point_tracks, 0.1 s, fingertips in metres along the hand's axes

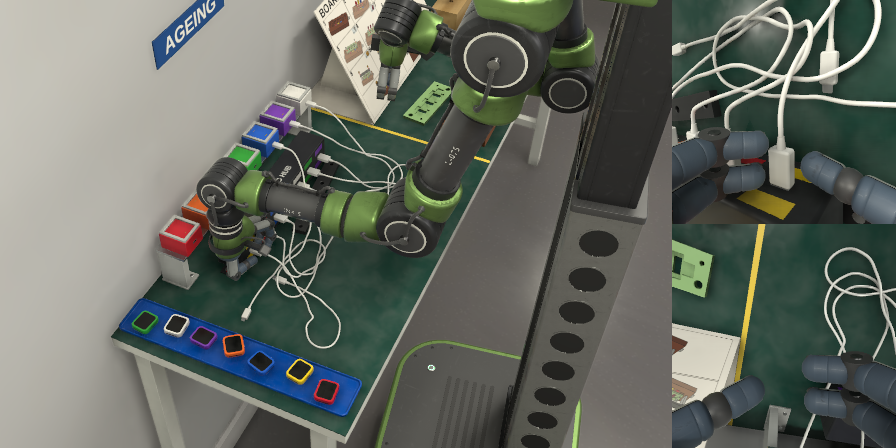R 109 -287 1850, -8 69 72, -12 71 -69, 23, tips 0 -21 129, 12 19 130, -12 19 130. L -149 57 1687, 36 28 89, -48 87 -8, 20, tips 0 19 129, 12 -18 130, -12 -19 131. Base. Camera 1292, 0 -69 -72
0: (392.8, 42.7, 1.763)
1: (386.6, 83.5, 1.865)
2: (385.0, 95.6, 1.835)
3 thumb: (0.000, -0.021, 0.129)
4 index: (0.012, 0.019, 0.130)
5 middle: (-0.012, 0.019, 0.130)
10: (230.3, 235.4, 1.580)
11: (253.9, 260.9, 1.685)
12: (264.1, 243.0, 1.688)
13 thumb: (0.000, 0.019, 0.129)
14 index: (0.012, -0.018, 0.130)
15 middle: (-0.012, -0.019, 0.131)
base: (0.000, 0.000, 0.000)

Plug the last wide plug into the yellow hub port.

0: (393.0, 42.7, 1.763)
1: (386.8, 83.5, 1.865)
2: (385.1, 95.6, 1.835)
10: (237.4, 228.9, 1.582)
11: (254.0, 261.3, 1.683)
12: (264.7, 243.8, 1.693)
